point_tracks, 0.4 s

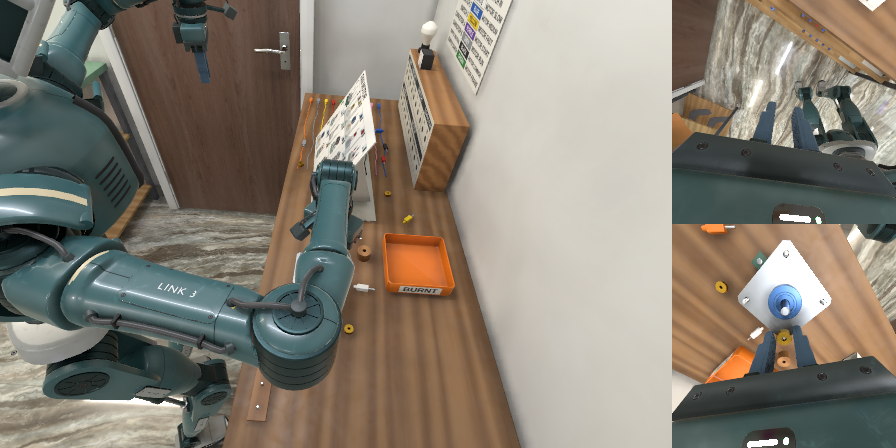R -13 64 721, -7 68 73, -84 -43 33, 25. L -326 -371 827, -6 69 72, 23 71 -67, 23. Base. Camera 687, 7 -69 -72
0: (332.6, 213.5, 0.634)
1: (337.9, 257.2, 0.714)
2: (320.7, 247.7, 0.729)
10: (191.8, 19.3, 0.740)
11: (203.7, 77.5, 0.812)
12: (204.4, 70.3, 0.841)
base: (0.000, 0.000, 0.000)

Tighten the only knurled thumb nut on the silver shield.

0: (332.7, 213.4, 0.634)
1: (339.4, 254.9, 0.718)
2: (319.6, 249.7, 0.724)
10: (191.7, 19.4, 0.740)
11: (203.7, 77.7, 0.812)
12: (204.4, 70.4, 0.841)
